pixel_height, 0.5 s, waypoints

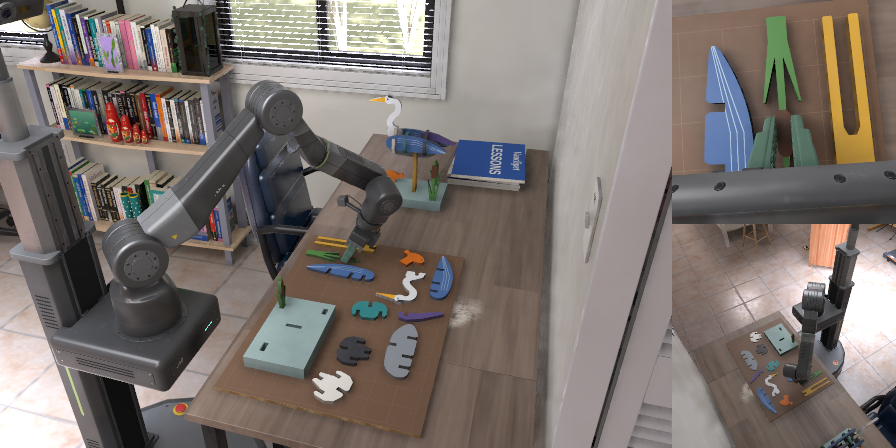R 4 927 1360, -43 89 15, 31 0 95, 14. Base. Camera 952, -1 52 86, 100 3 0

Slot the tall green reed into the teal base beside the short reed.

R346248051505501488486
